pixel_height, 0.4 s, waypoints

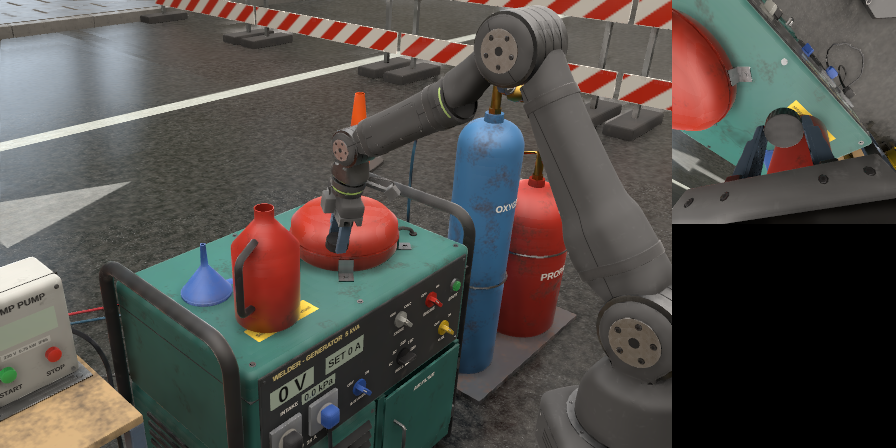R 13 640 1206, -13 98 16, 25 19 -95, 47. Camera 812, 1 45 89, 100 -1 0

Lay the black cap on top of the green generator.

R343281068481518487490
